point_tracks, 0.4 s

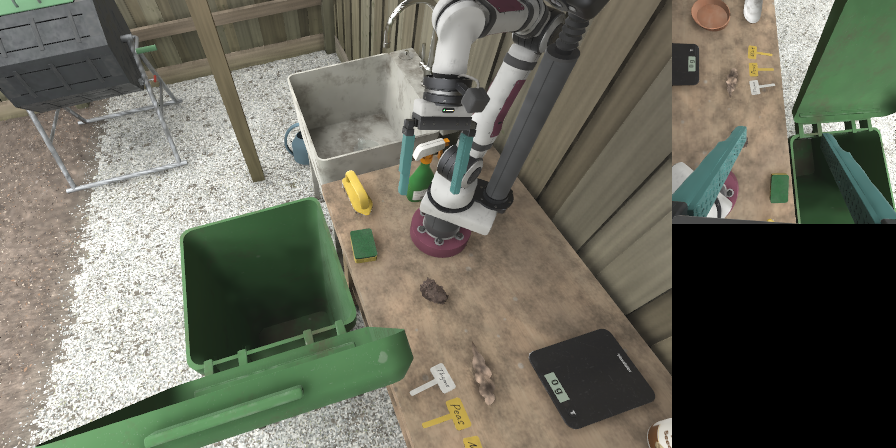R 157 -62 616, -4 89 46, -99 3 -14, 80. Camera 1821, -6 -56 -82
0: (441.1, 112.0, 0.561)
1: (457.0, 185.3, 0.623)
2: (399.9, 186.0, 0.609)

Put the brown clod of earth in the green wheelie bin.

0: (426.1, 172.2, 0.605)
1: (454.0, 225.5, 0.673)
2: (405.4, 242.9, 0.652)
